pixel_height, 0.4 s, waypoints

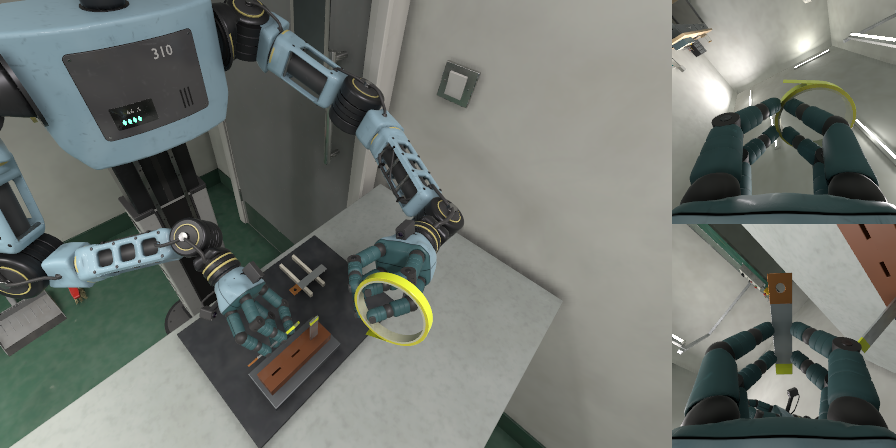R -65 529 213, 68 35 -64, 32 64 69, 14, tips 19 -16 130, 19 13 129, -19 14 129, -19 -15 130. L 59 337 184, -59 -24 -77, 78 -39 -48, 1, tips 19 7 130, 19 -10 130, -19 -12 132, -19 5 130. Base. Camera 730, 5 75 66, 100 -6 0

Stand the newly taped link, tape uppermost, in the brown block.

R277333177519520473486t500516493i500472483m500470482r500531481 L366301381541510569499t502481490i498533475m498531481r498471479
